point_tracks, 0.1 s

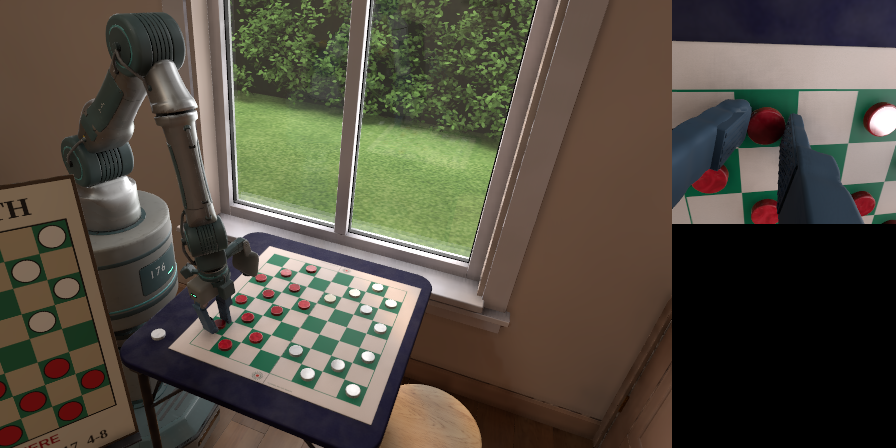R -269 225 1086, 0 81 59, 60 -48 65, 28. Base. Camera 1484, 7 -86 -50
0: (214.6, 280.4, 1.015)
1: (214.8, 323.3, 1.070)
2: (230.1, 311.0, 1.101)
base: (0.000, 0.000, 0.000)

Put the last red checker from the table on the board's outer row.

0: (214.5, 280.7, 1.016)
1: (212.4, 325.5, 1.067)
2: (232.4, 309.3, 1.108)
